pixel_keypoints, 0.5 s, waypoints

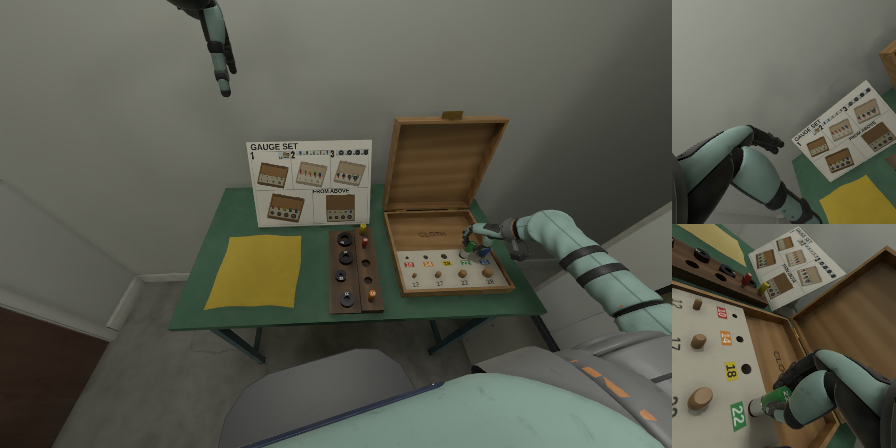R 413 67 686, 0 65 76, -60 -61 52, 14, tips 13 24 104, 18 50 105, 3 52 105. L -162 -219 333, 0 65 76, 24 74 -63, 81, tips 13 10 103, 18 -89 104, 3 -90 105. Base. Head -14 49. Camera 657, 0 -65 -76

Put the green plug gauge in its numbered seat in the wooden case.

R652494509635535513629529502t502523491i499487494m501491496 L351114500 B500500500
